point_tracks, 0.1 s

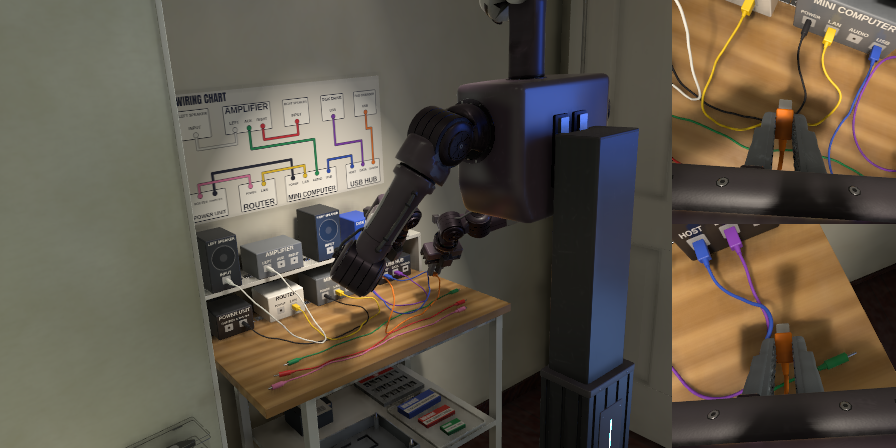R 301 143 1723, -10 66 75, 96 -14 25, 15. L 95 123 1539, -38 72 58, 63 -26 73, 15. Base. Camera 1565, -7 -96 -27
0: (442.6, 245.1, 1.634)
1: (428.1, 270.5, 1.719)
2: (438.5, 268.7, 1.728)
10: (388.8, 237.1, 1.470)
11: (373.5, 266.1, 1.552)
12: (366.1, 270.2, 1.527)
base: (0.000, 0.000, 0.000)

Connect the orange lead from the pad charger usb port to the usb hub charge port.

0: (443.3, 244.9, 1.634)
1: (430.8, 270.0, 1.721)
2: (436.8, 269.0, 1.726)
10: (389.5, 237.0, 1.470)
11: (372.6, 266.8, 1.547)
12: (368.3, 269.1, 1.532)
base: (0.004, -0.037, -0.001)
